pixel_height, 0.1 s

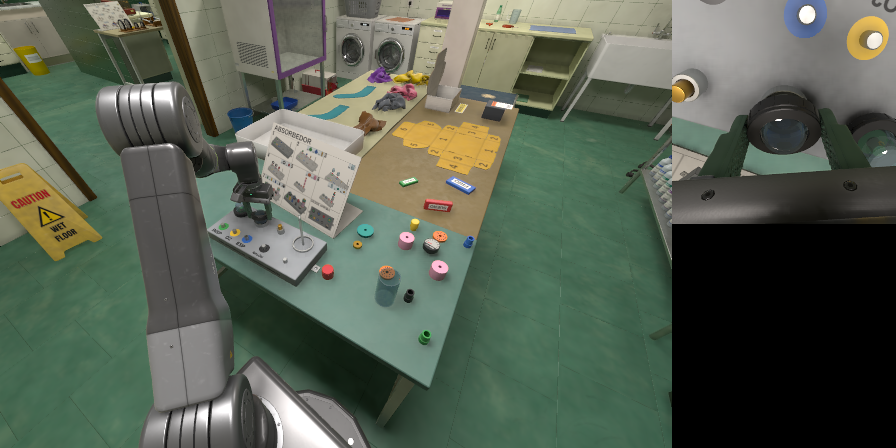R -257 618 661, 0 100 1, -99 0 14, 57. Base. Head -52 45. Camera 697, 0 71 71, 100 0 0

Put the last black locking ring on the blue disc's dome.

R260217065499500500490 B500500500
